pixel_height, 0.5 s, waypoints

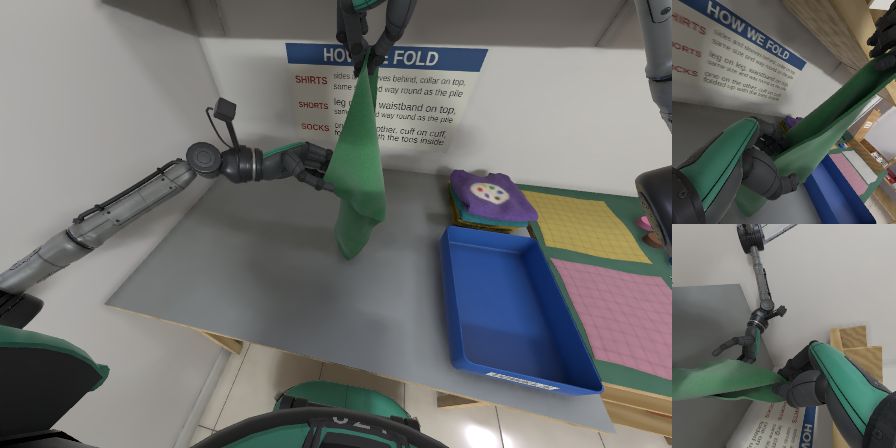R 37 85 365, -5 86 51, -100 -5 -2, 0, tips 19 40 125, 23 54 127, 3 46 124, -13 47 122, -27 48 110. L -9 270 357, 87 37 -33, -35 0 -94, 41, tips 15 -19 124, 21 -75 125, 4 -75 125, -12 -76 122, -28 -78 109. Base. Head 9 43. Camera 535, -1 75 66, 100 2 0

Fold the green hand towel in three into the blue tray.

R363061450500501500500t500533483i495476489m501495497r500500500l500500500 L333177265500499500499t500500500i500500500m500500500r500500500l500500500 B500500500 E499500
